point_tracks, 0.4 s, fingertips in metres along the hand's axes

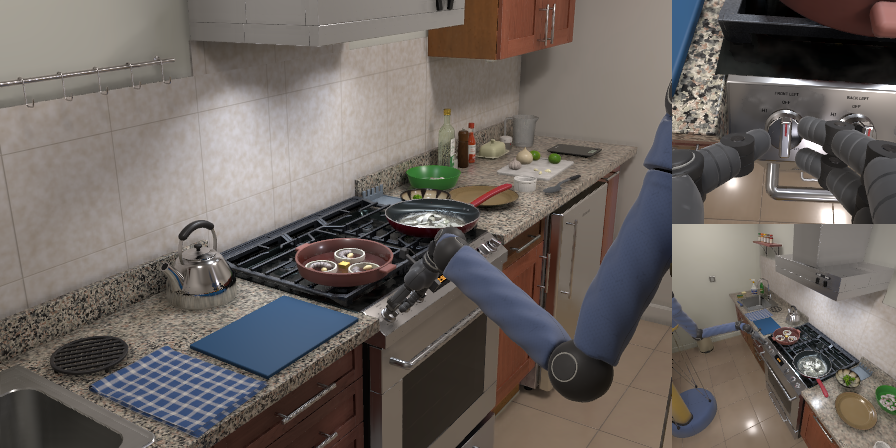R 162 218 1992, -46 66 60, 60 -27 75, 22, tips 0 -23 176, 15 21 178, -15 21 178. Base. Camera 1780, -3 -95 -32
0: (419.1, 276.9, 1.920)
1: (391.3, 307.2, 1.976)
2: (399.7, 301.7, 2.008)
3 thumb: (0.000, -0.023, 0.176)
4 index: (0.015, 0.021, 0.178)
5 middle: (-0.015, 0.021, 0.178)
base: (0.000, 0.000, 0.000)

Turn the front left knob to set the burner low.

0: (417.5, 278.8, 1.925)
1: (389.8, 308.8, 1.981)
2: (398.2, 303.3, 2.013)
